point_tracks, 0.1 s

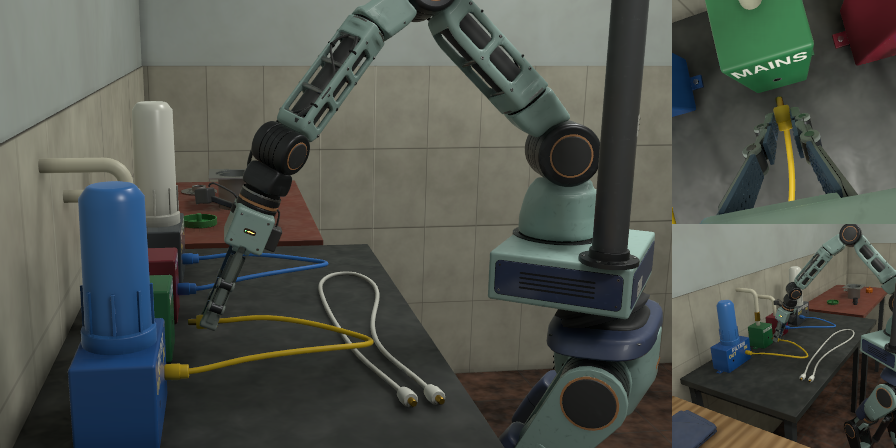R -194 139 1323, -39 91 16, -13 -23 97, 19. Base. Camera 1345, 1 -97 -23
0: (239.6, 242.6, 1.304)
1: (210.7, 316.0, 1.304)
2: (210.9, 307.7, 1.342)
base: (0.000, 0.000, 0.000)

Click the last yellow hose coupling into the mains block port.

0: (238.2, 242.2, 1.304)
1: (209.4, 313.6, 1.313)
2: (209.6, 309.4, 1.333)
